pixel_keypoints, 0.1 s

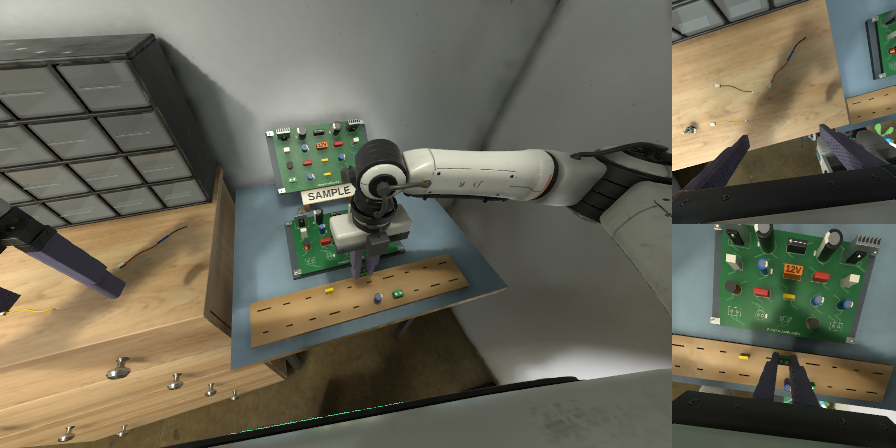R 57 100 486, 0 66 75, 96 -20 17, 20. L -383 96 309, 0 66 75, 99 -10 9, 128. Base. Head -8 49. Camera 1332, 0 -66 -75

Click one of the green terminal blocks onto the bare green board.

R507504517502558518510555510 L124525501 B500500500
